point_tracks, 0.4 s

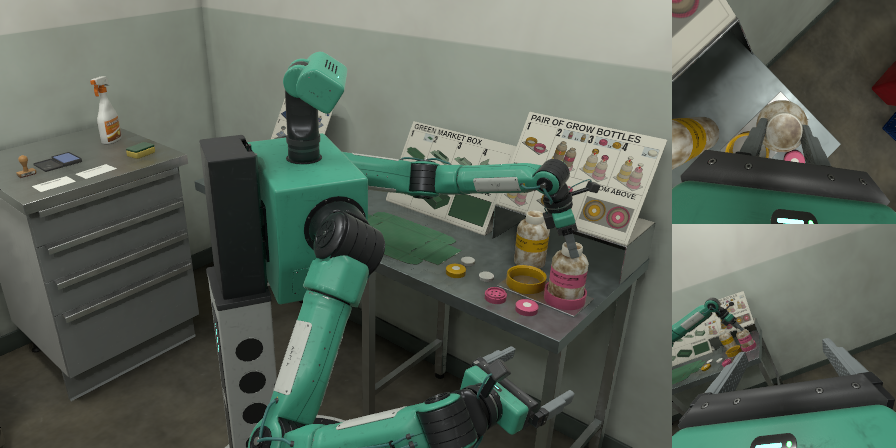R 330 250 1067, 80 -22 56, 59 45 -67, 110. L 609 62 1669, 38 85 36, -15 44 -88, 49. Base. Camera 968, -2 -90 -44
0: (486.4, 401.4, 1.000)
1: (504.9, 351.6, 1.111)
2: (567.8, 399.4, 1.024)
10: (559.2, 206.8, 1.626)
11: (573.2, 253.3, 1.639)
12: (568.6, 240.6, 1.700)
base: (0.000, 0.000, 0.000)

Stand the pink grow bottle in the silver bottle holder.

0: (486.0, 401.4, 1.000)
1: (504.6, 351.6, 1.111)
2: (567.5, 399.3, 1.024)
10: (559.0, 207.8, 1.628)
11: (573.5, 255.4, 1.635)
12: (568.0, 240.7, 1.707)
